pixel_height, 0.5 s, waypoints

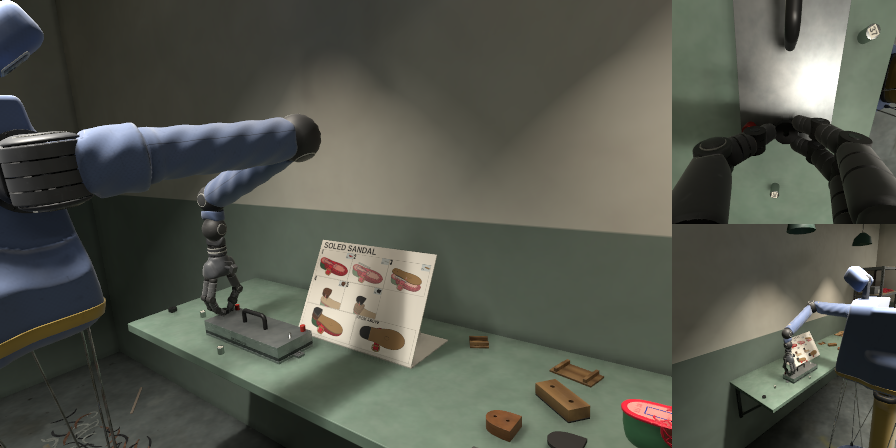R -410 545 1470, 0 100 0, -69 0 -73, 18, tips 0 -21 176, 15 20 177, -15 19 177. Base. Camera 620, -2 20 98, 100 8 0

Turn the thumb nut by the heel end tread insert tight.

R224307075499610500486t500519492i500487495m500487496 B500500500
